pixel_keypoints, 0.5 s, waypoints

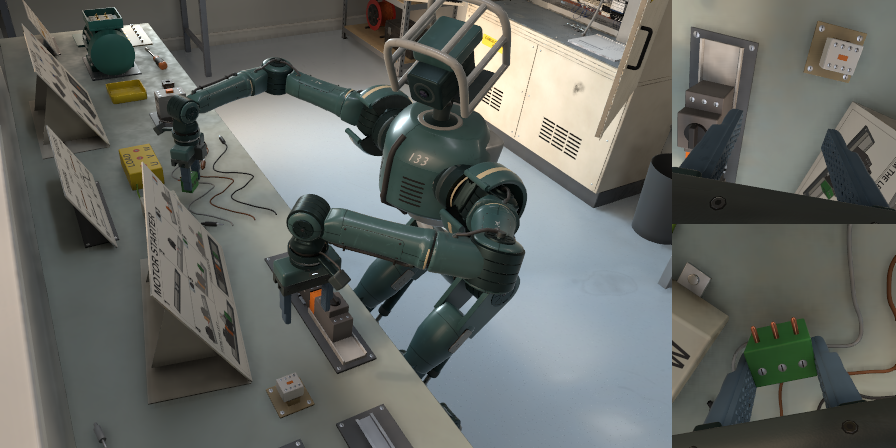R -384 -116 1585, -4 80 60, 21 -58 79, 44. L -54 157 1088, -5 80 59, -89 24 -40, 68. Base. Camera 929, 5 -80 -60

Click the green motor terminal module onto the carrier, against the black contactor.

R364356439368427444369411441 L471550501448637499491616500
